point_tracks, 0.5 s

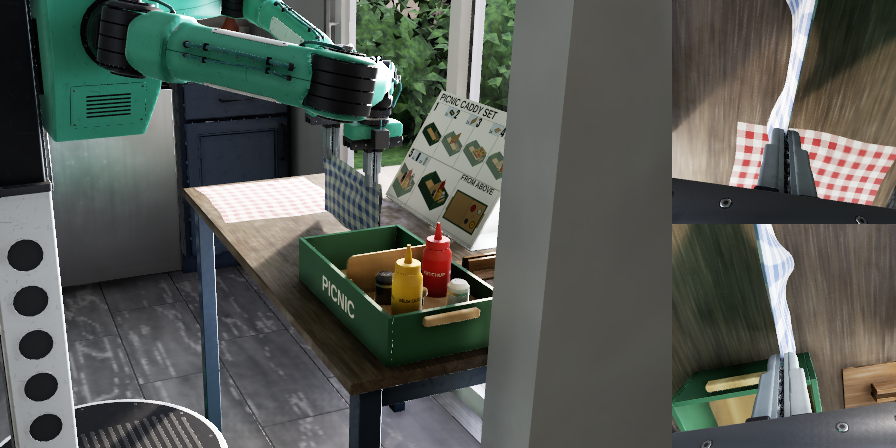R 72 -89 1668, -1 94 34, 93 -12 36, 2. L -12 -161 1870, -2 94 33, -93 11 -36, 2. Base. Camera 630, 1 -94 -33
0: (372.2, 121.6, 1.627)
1: (365.5, 180.0, 1.664)
2: (375.3, 179.0, 1.672)
10: (330.6, 100.3, 1.830)
11: (325.3, 152.9, 1.866)
12: (334.3, 152.2, 1.874)
base: (0.000, 0.000, 0.000)

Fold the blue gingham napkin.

0: (340.7, 157.2, 1.624)
1: (334.9, 215.1, 1.660)
2: (344.7, 213.9, 1.668)
10: (302.0, 132.0, 1.828)
11: (297.1, 183.9, 1.865)
12: (306.3, 183.1, 1.873)
